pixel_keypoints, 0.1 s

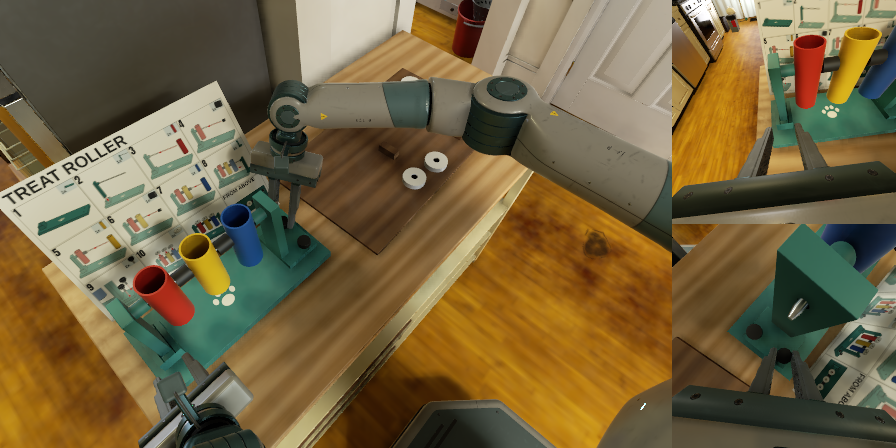R -114 -11 842, -15 73 67, -97 -24 5, 27. L -246 231 606, -54 -7 84, 69 -61 39, 40. Base. Camera 1623, 0 -54 -84

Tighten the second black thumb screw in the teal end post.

R449423501453499491439483509 L359776501 B500500500
